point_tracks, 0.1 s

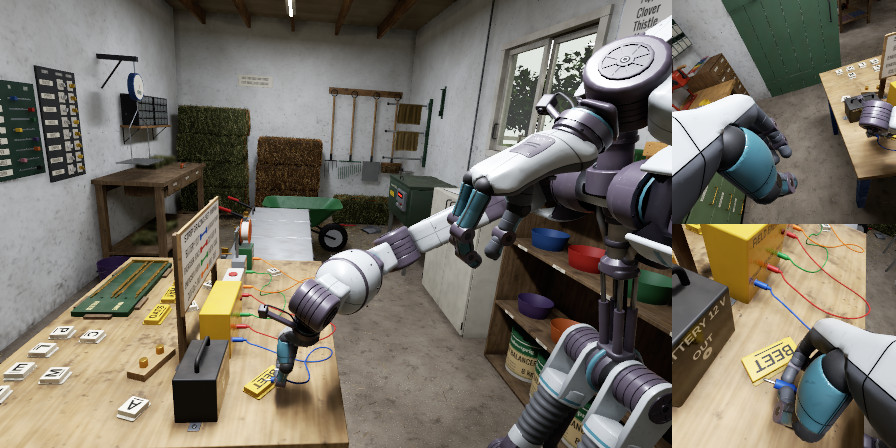R -135 373 878, -26 96 -2, -11 -1 99, 0, tips 24 44 133, 27 68 135, 9 56 79. L 198 32 510, -12 90 43, 93 -4 36, 23, tips 21 -36 153, 30 -80 155, 6 -80 154. Base. Camera 643, 6 -96 -26
0: (291.0, 332.5, 0.880)
1: (277.3, 383.9, 0.868)
2: (277.7, 380.2, 0.888)
3: (0.024, 0.044, 0.133)
4: (0.027, 0.068, 0.135)
5: (0.009, 0.056, 0.079)
10: (508.6, 161.5, 0.459)
11: (492.9, 245.6, 0.517)
12: (467.5, 247.6, 0.502)
13: (0.021, -0.036, 0.153)
14: (0.030, -0.080, 0.155)
15: (0.006, -0.080, 0.154)
base: (0.000, 0.000, 0.000)

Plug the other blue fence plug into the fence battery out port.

0: (290.2, 332.3, 0.879)
1: (275.9, 383.6, 0.867)
2: (276.3, 379.9, 0.887)
3: (0.028, 0.064, 0.121)
4: (0.032, 0.049, 0.123)
5: (0.009, 0.057, 0.077)
10: (508.4, 161.8, 0.459)
11: (492.8, 245.8, 0.518)
12: (467.3, 247.8, 0.502)
13: (0.022, -0.036, 0.153)
